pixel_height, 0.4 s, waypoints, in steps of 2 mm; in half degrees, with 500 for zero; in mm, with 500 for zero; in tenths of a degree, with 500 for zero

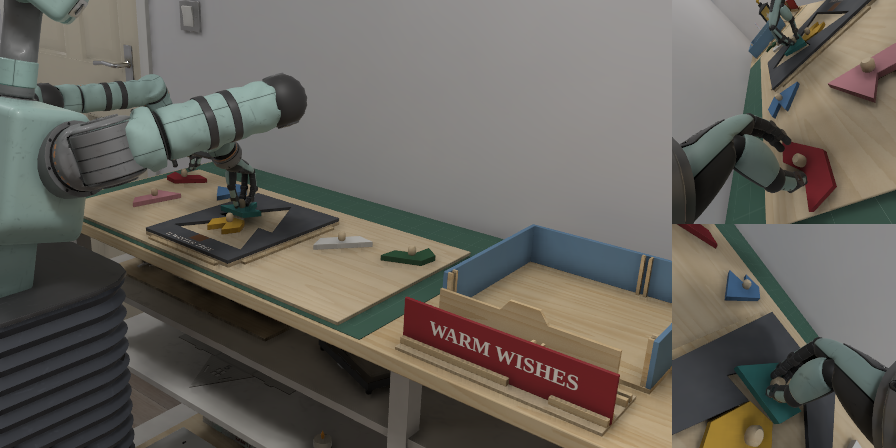R -198 550 1616, 1 100 -3, 59 2 81, 8, tips 14 27 105, 20 46 106, 5 49 105. L -383 556 1922, 0 100 0, -90 0 44, 40, tips 13 -13 105, 20 -65 105, 5 -65 105. Base. Camera 1409, 1 35 94, 100 -2 0

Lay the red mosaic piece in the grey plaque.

R241201429500499500492t500507497i499496498m500495498 L183164427500502500501t500501500i500500500m500500500 B500500500
